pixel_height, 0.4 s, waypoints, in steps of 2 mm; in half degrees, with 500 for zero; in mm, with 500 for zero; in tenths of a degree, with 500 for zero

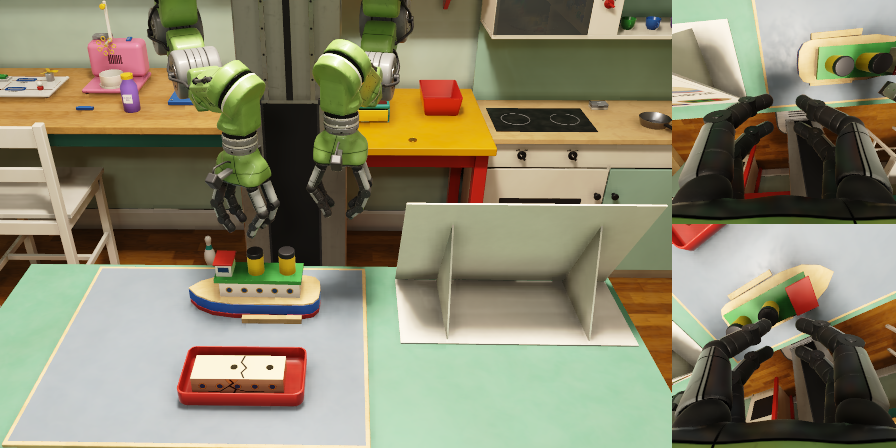R -165 630 1030, -1 100 1, -89 -1 46, 26, tips 18 -21 147, 18 21 147, -18 21 147, -18 -21 147. L 5 602 1044, -1 100 -1, -99 -1 13, 24, tips 18 20 147, 18 -20 147, -18 -20 147, -18 20 147. Base. Camera 1585, 0 52 85, 100 0 0

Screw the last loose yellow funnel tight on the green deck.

R272227477500415499499t500499500i500500500m500500500r500500500 L373208481502459499499i500500500m500499500r500501500 B500500500
